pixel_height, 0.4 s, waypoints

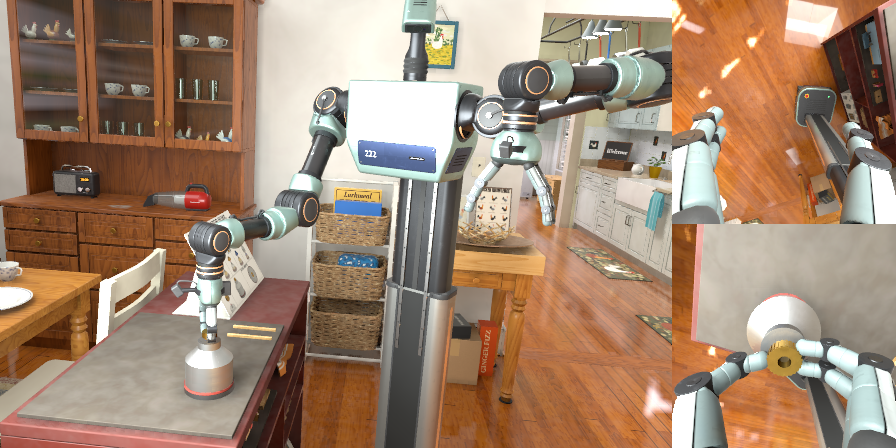R -262 528 1127, 0 100 0, -30 0 95, 25, tips 0 -22 129, 12 19 131, -12 19 131. L 332 167 965, 0 100 0, -82 0 58, 126, tips 0 75 145, 12 -74 147, -12 -74 147. Base. Camera 667, 1 21 98, 100 -5 0

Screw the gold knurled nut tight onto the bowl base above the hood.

R209336139500578500486t500507496i500494498m500494498 L507210500 B500500500
